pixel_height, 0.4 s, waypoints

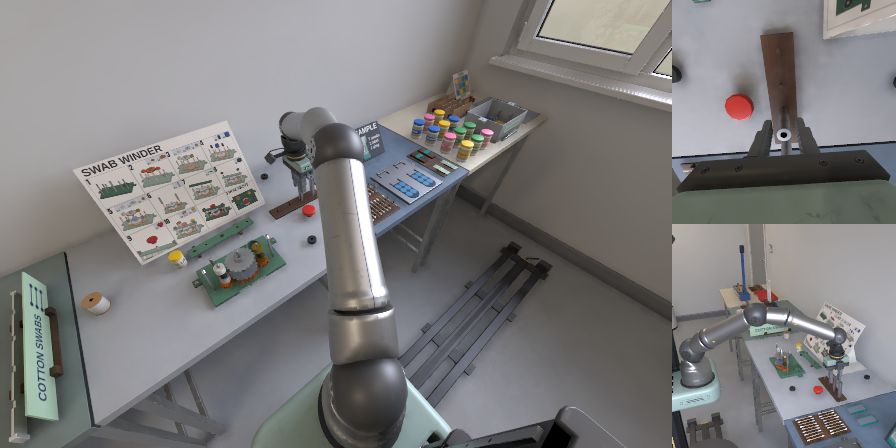R -127 601 743, 0 100 0, -63 0 77, 32. Base. Camera 675, 0 73 68, 100 0 0

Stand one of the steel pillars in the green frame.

R299185072500500500477
